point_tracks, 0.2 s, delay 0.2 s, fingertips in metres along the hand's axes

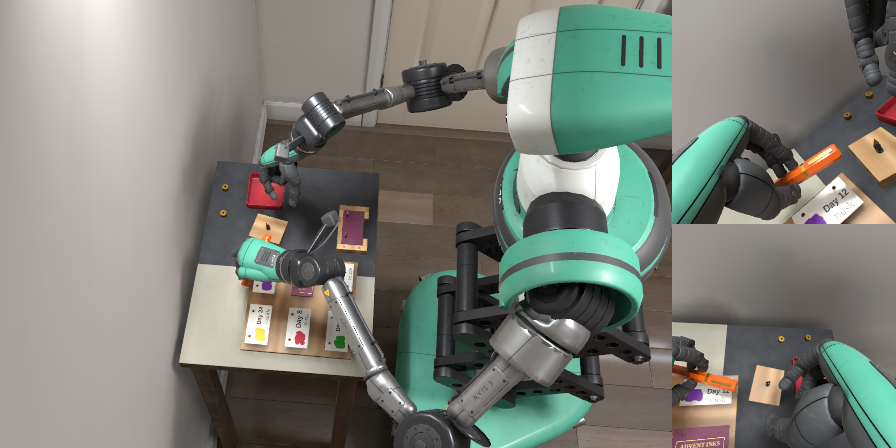R -103 -53 1366, 7 80 60, -83 -28 47, 18, tips 15 24 125, 15 70 125, 6 44 74, -10 40 66, -21 39 60. L -159 75 1362, -25 28 93, 90 43 11, 11, tips 15 -31 125, 24 -57 126, 7 -57 126, -10 -40 60, -20 -39 54. Base. Camera 1988, 4 -52 -85
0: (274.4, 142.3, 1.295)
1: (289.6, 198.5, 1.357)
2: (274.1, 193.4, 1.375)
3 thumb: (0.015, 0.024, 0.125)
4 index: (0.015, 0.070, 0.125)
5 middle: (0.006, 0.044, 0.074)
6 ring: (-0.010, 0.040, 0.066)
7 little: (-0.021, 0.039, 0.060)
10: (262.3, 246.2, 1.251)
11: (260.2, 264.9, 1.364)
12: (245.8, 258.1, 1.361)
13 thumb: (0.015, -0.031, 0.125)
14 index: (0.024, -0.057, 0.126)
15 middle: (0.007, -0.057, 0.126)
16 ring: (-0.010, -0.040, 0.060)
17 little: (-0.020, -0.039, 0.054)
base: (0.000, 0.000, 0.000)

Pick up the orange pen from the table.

0: (272.4, 165.9, 1.284)
1: (287.8, 221.5, 1.347)
2: (272.1, 216.0, 1.365)
3 thumb: (0.015, 0.023, 0.125)
4 index: (0.015, 0.070, 0.126)
6 ring: (-0.010, 0.040, 0.067)
10: (288.6, 248.0, 1.244)
11: (275.5, 254.8, 1.359)
12: (266.6, 249.7, 1.354)
13 thumb: (0.016, -0.046, 0.121)
14 index: (0.022, -0.049, 0.123)
15 middle: (0.005, -0.049, 0.121)
16 ring: (-0.010, -0.041, 0.060)
17 little: (-0.020, -0.038, 0.054)
